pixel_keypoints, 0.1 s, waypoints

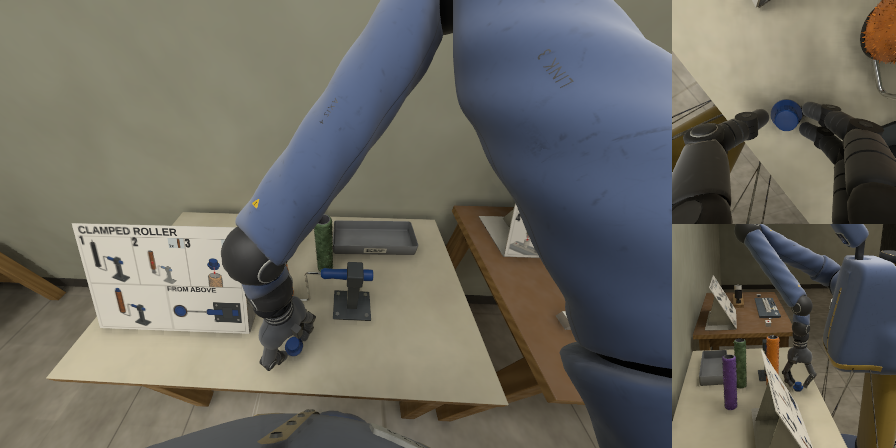R -113 300 563, 0 73 69, 56 -57 60, 42, tips 0 -32 175, 15 33 177, -15 33 177. Camera 1386, 0 -72 -69

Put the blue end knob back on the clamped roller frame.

R447646501447691505461662496t500507501i500492501m500492501
